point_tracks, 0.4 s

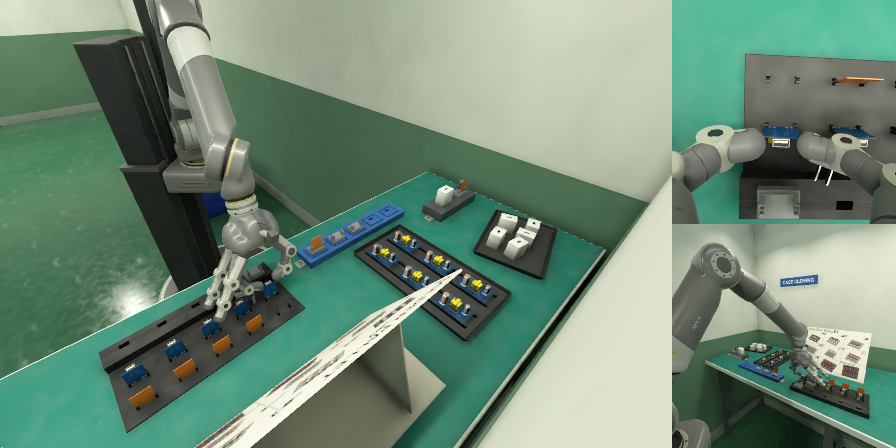R -151 133 676, 19 91 38, -75 38 -55, 24, tips 0 -27 158, 30 120 161, 0 21 160, -30 121 160. Base. Camera 564, 0 -80 -61
0: (251.1, 234.4, 0.631)
1: (275.4, 278.1, 0.688)
2: (257.9, 287.9, 0.664)
3: (0.000, -0.027, 0.158)
4: (0.030, 0.120, 0.161)
5: (0.000, 0.021, 0.160)
6: (-0.030, 0.121, 0.160)
base: (0.000, 0.000, 0.000)

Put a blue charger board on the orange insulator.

0: (254.7, 202.7, 0.604)
1: (275.4, 252.6, 0.658)
2: (263.3, 258.4, 0.642)
3: (0.000, -0.023, 0.156)
4: (0.030, 0.108, 0.169)
5: (0.000, 0.015, 0.158)
6: (-0.030, 0.107, 0.170)
